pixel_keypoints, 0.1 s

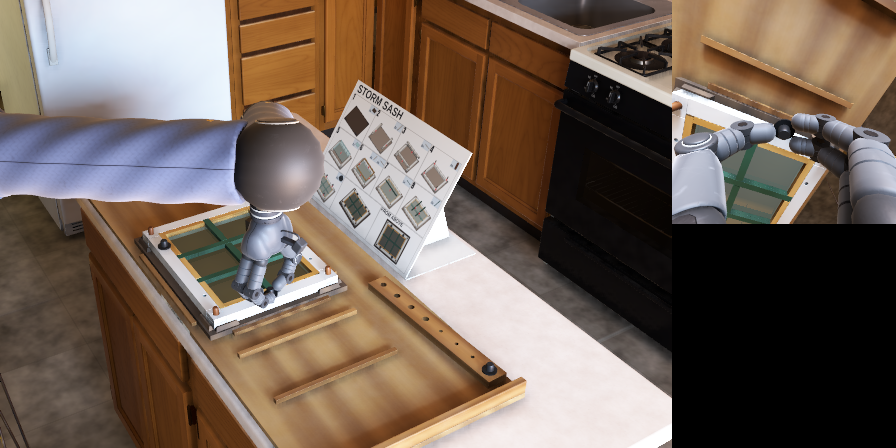R -126 135 1754, 0 84 54, -62 43 -66, 17, tips 0 -22 158, 15 18 160, -15 18 160. Base. Camera 1150, 1 -84 -54

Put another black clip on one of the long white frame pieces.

R407519508413592505406600510t500506497i500495498m500495498 B500500500
